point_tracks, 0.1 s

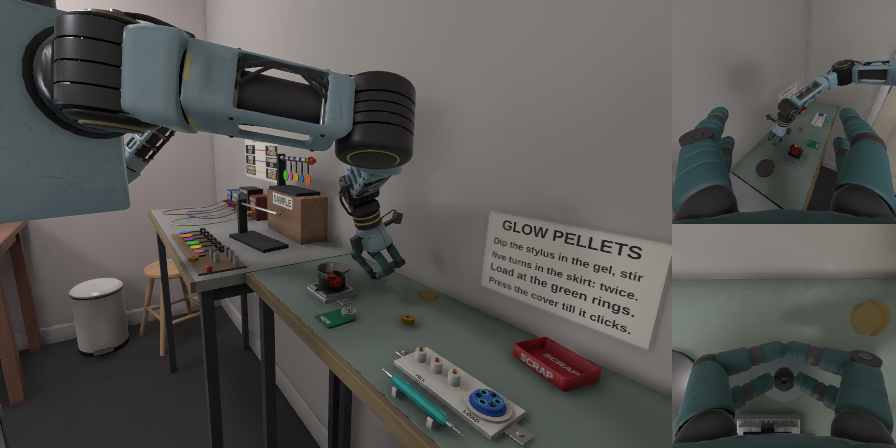R 106 118 798, 27 88 39, 54 20 -82, 0, tips 19 -6 109, 19 8 108, -19 17 109, -19 -17 109. L -221 -260 826, 88 24 -40, -46 23 -86, 112, tips 19 66 131, 19 -66 131, -19 -66 131, -19 66 131. Base. Camera 316, 2 -97 -22
0: (369.2, 228.6, 0.751)
1: (378.2, 272.7, 0.806)
2: (383.9, 275.5, 0.790)
3: (0.019, -0.006, 0.109)
4: (0.019, 0.008, 0.108)
5: (-0.019, 0.017, 0.109)
6: (-0.019, -0.017, 0.109)
10: (205.7, 108.7, 0.875)
11: (222.2, 112.8, 0.770)
12: (260.2, 115.2, 0.883)
13: (0.019, 0.066, 0.131)
14: (0.019, -0.066, 0.131)
15: (-0.019, -0.066, 0.131)
16: (-0.019, 0.066, 0.131)
base: (0.000, 0.000, 0.000)

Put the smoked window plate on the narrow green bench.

0: (368.2, 237.1, 0.754)
1: (377.4, 280.3, 0.810)
2: (383.0, 283.2, 0.794)
3: (0.019, -0.005, 0.108)
4: (0.019, 0.006, 0.107)
5: (-0.019, 0.014, 0.108)
6: (-0.019, -0.014, 0.108)
10: (205.6, 108.7, 0.875)
11: (222.0, 112.8, 0.770)
12: (260.1, 115.1, 0.883)
